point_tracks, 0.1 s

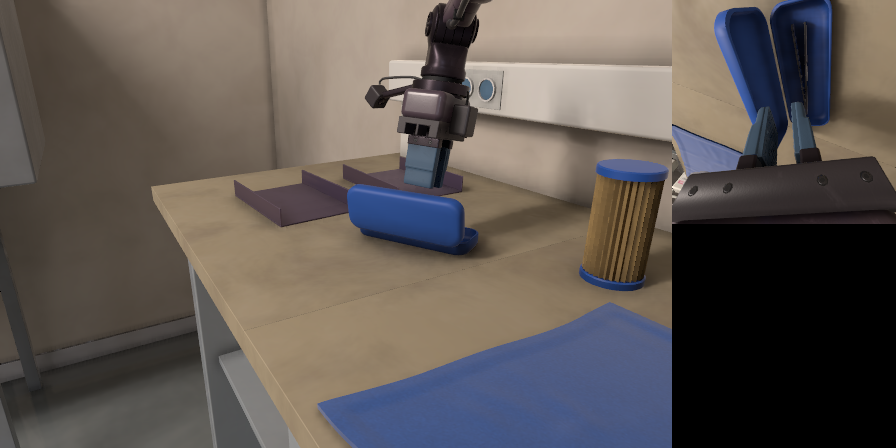R 114 -61 628, -14 97 21, 55 -10 83, 18. Camera 254, -2 -94 -34
0: (441.0, 79.4, 0.603)
1: (417.2, 175.8, 0.612)
2: (429.4, 175.3, 0.644)

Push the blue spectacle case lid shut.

0: (422.5, 69.9, 0.566)
1: (401.6, 173.3, 0.571)
2: (415.3, 173.1, 0.603)
